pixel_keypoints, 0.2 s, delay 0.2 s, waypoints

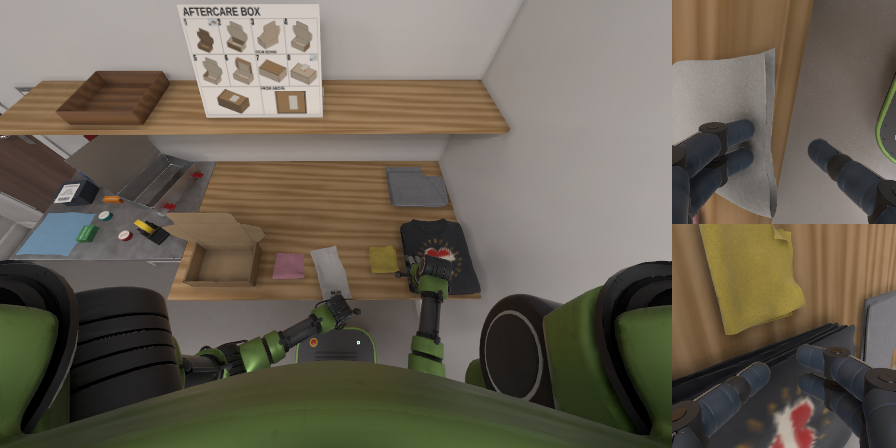R 289 162 891, 0 -18 98, 1 -98 -18, 20, tips 0 -19 145, 12 18 146, -12 18 146. L 2 327 939, -5 -8 100, 7 99 8, 39, tips 0 27 145, 12 -30 147, -12 -30 146. Base. Head 0 60. Camera 975, 0 -50 -87

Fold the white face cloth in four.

R582577500571568501571550500t500500500i500500500m500501500 L488648512490622509490608496t500495500i500507500m500506500 B500500500 E499500
